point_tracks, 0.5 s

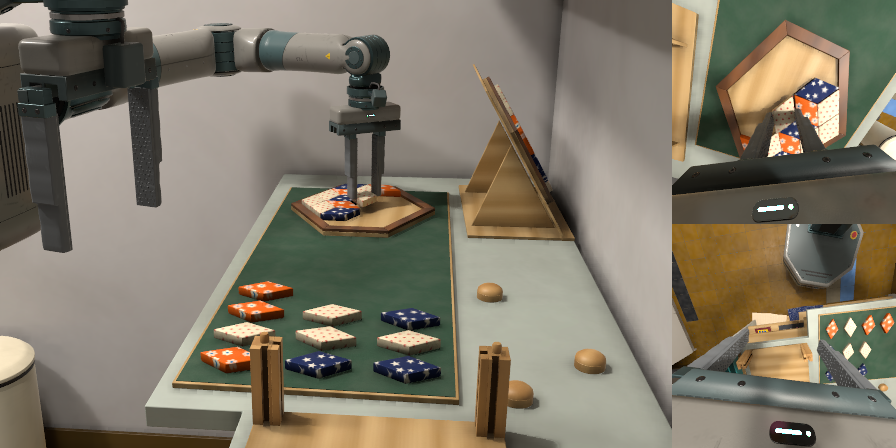R -215 -10 762, 0 95 32, 37 -30 88, 128. L 55 -65 1576, 0 95 32, -92 13 -38, 40. Base. Camera 500, 0 -95 -32
0: (93.1, 84.5, 0.723)
1: (52.1, 237.9, 0.696)
2: (149.9, 191.7, 0.827)
10: (363.9, 128.6, 1.537)
11: (349.2, 191.3, 1.564)
12: (377.1, 187.8, 1.587)
base: (0.000, 0.000, 0.000)

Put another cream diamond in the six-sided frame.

0: (93.2, 84.4, 0.723)
1: (52.1, 237.8, 0.696)
2: (149.9, 191.7, 0.827)
10: (361.7, 132.6, 1.540)
11: (349.5, 194.9, 1.569)
12: (372.7, 191.9, 1.588)
